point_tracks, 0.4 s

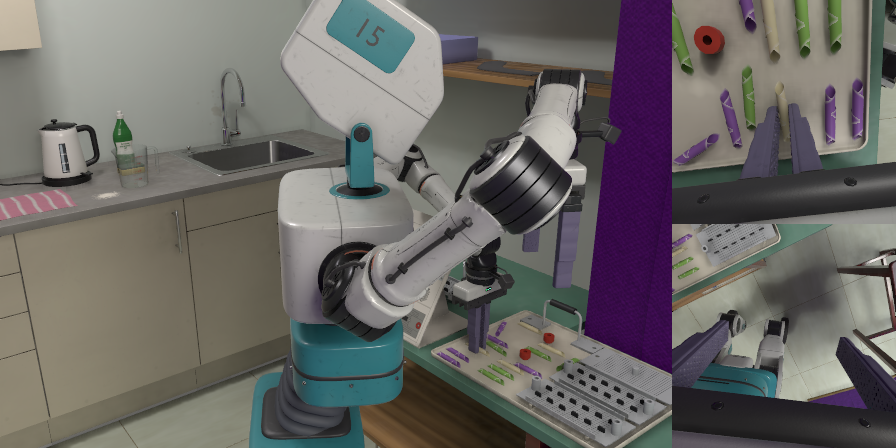R 322 56 1049, 2 94 34, 6 34 -94, 128. L 326 280 1573, 3 94 34, -81 22 -55, 12. Base. Camera 821, -2 -94 -34
0: (550.9, 184.8, 1.008)
1: (528.7, 242.3, 1.118)
2: (562.3, 279.6, 0.979)
10: (478.6, 297.2, 1.532)
11: (471.4, 346.5, 1.564)
12: (481.1, 342.1, 1.582)
base: (0.000, 0.000, 0.000)

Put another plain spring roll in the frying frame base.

10: (479.1, 290.3, 1.527)
11: (472.0, 339.8, 1.559)
12: (481.5, 335.6, 1.576)
